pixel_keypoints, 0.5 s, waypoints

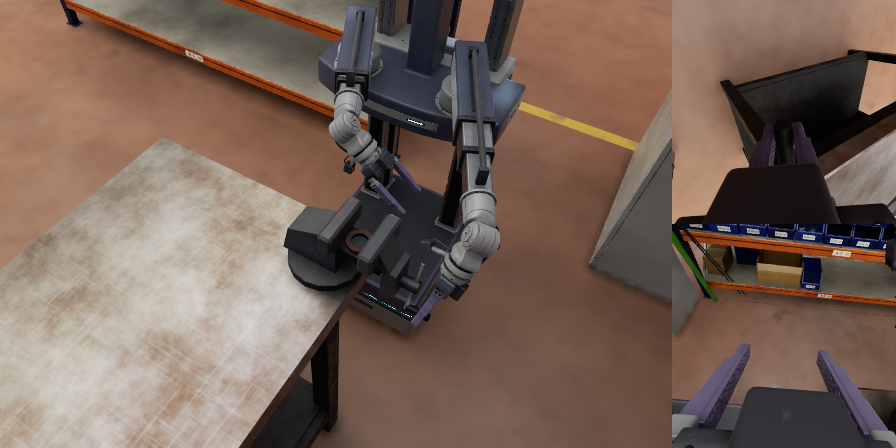R 181 -62 1357, 67 71 22, -52 66 -54, 76. L 186 210 1212, -44 75 49, -46 27 -84, 18. Camera 1088, 0 -63 -78

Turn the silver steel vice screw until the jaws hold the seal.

R540409500 L616580481576640461579637459
